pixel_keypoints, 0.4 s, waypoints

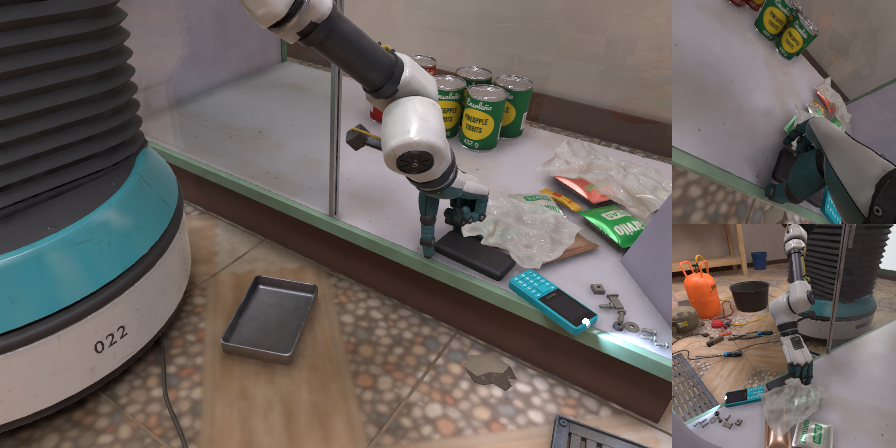R 160 18 830, 7 86 51, 65 -43 63, 44, tips 15 6 125, 15 87 126, 6 44 74, -10 40 66, -22 39 59. Camera 630, 2 -82 -57

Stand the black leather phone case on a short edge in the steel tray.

R615408494600535492623505496t500500500i500501500m500500500r500500500l500500500
